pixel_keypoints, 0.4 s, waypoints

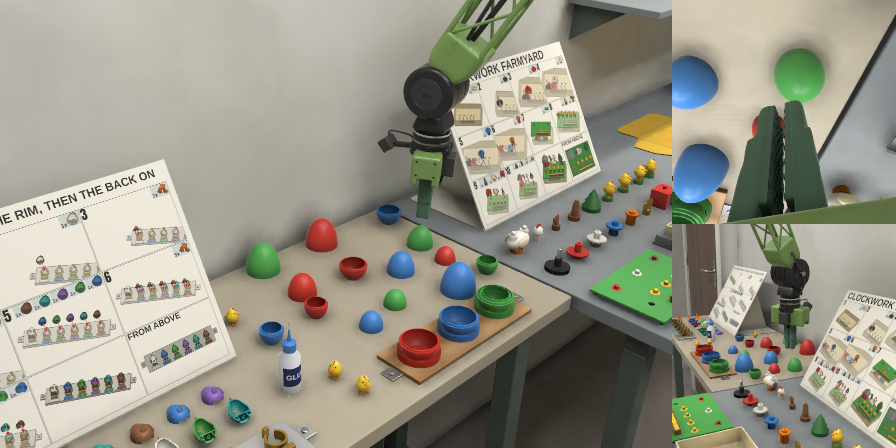R 155 -10 1387, -4 88 47, 23 -45 86, 5. Base. Camera 699, 1 -88 -47

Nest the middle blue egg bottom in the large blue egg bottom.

R567376555558469552561458554 B500500500
